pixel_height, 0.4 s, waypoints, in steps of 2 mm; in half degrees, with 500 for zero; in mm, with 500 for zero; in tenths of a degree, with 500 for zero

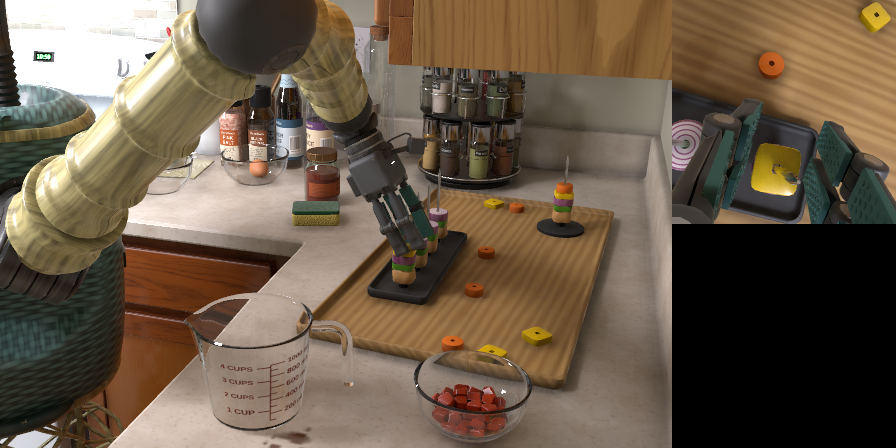R 120 469 1186, 47 87 -18, -36 0 -93, 43. Base. Camera 1490, 0 36 93, 100 0 0

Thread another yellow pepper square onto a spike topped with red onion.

R421205537500505500500 B500500500
